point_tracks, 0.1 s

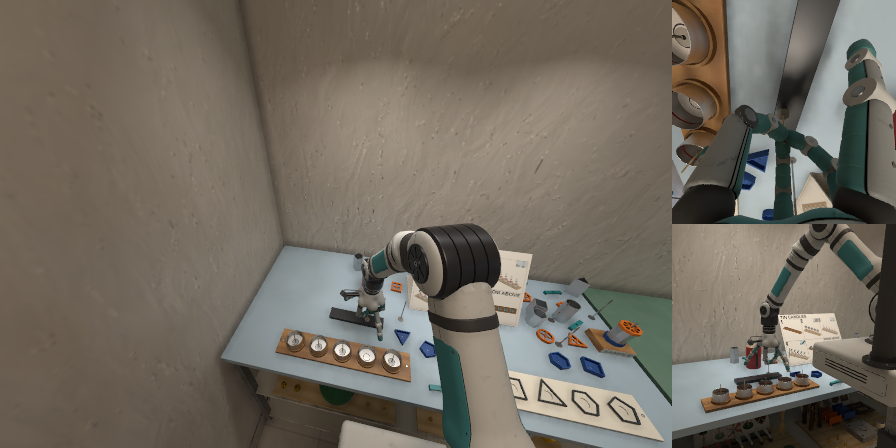R 125 347 872, 0 81 59, 82 -34 46, 0, tips 0 -7 132, 99 -32 140, 5 5 132, -5 5 132, -98 -32 140. Base. Camera 1709, 0 -81 -59
0: (370.0, 292.9, 0.801)
1: (365.2, 313.4, 0.868)
2: (369.1, 310.7, 0.877)
3: (0.000, -0.007, 0.132)
4: (0.099, -0.032, 0.140)
5: (0.005, 0.005, 0.132)
6: (-0.005, 0.005, 0.132)
7: (-0.098, -0.032, 0.140)
base: (0.000, 0.000, 0.000)

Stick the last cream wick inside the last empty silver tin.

0: (370.5, 297.9, 0.765)
1: (365.4, 318.8, 0.832)
2: (369.7, 316.2, 0.840)
3: (0.000, -0.002, 0.128)
4: (0.095, -0.031, 0.143)
5: (0.001, 0.001, 0.127)
6: (-0.001, 0.002, 0.128)
7: (-0.091, -0.030, 0.144)
